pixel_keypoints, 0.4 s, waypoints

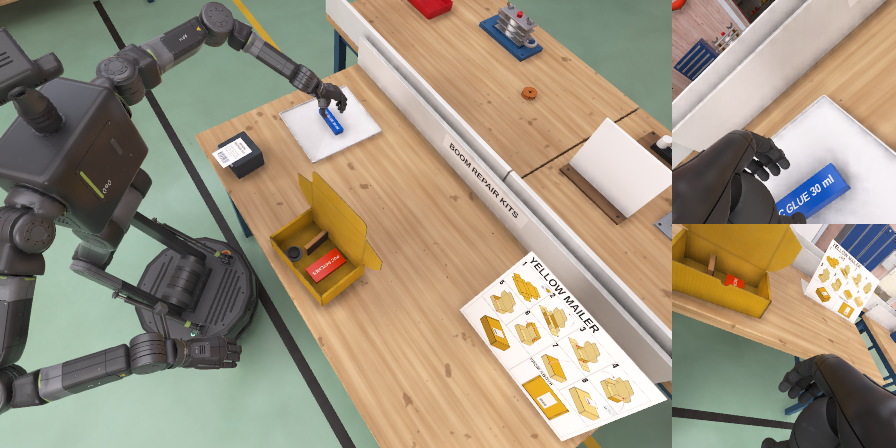R -300 328 1091, 0 43 90, 98 -17 9, 54, tips 15 13 124, 21 81 125, 4 82 126, -13 82 122, -27 84 109. L -11 -413 1565, -2 46 89, -88 41 -23, 51, tips 15 -14 124, 21 -79 126, 4 -80 125, -13 -80 122, -27 -82 109. Base. Camera 2060, 1 -46 -89

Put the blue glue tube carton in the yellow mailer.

R371676500368692500400684500t500500500m500500500r500500500l500501500 L496310527487350525505339526t500500500i500500500m500500500r500500500l500500500 B500500500
